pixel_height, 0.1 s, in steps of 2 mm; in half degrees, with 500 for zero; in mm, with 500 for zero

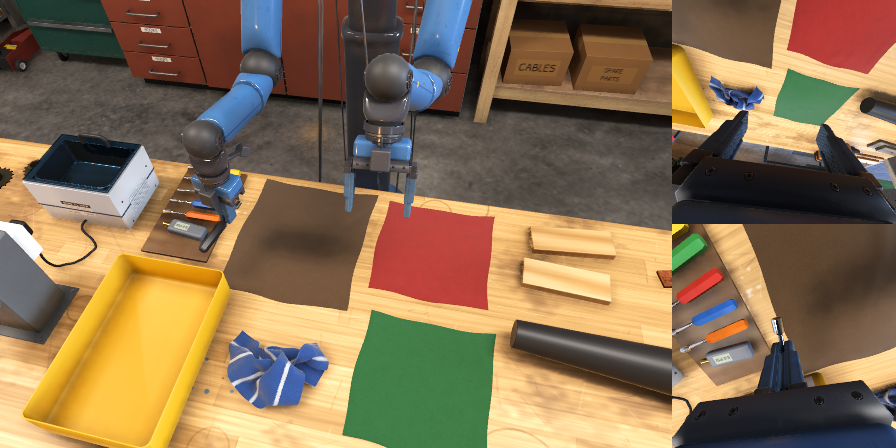R -278 818 688, 0 100 0, 90 0 -43, 5. L 49 655 562, -8 88 -46, 99 0 -16, 94. Camera 1799, -3 78 62, 100 4 0

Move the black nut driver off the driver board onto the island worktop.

R232215489500482500495 L377205572
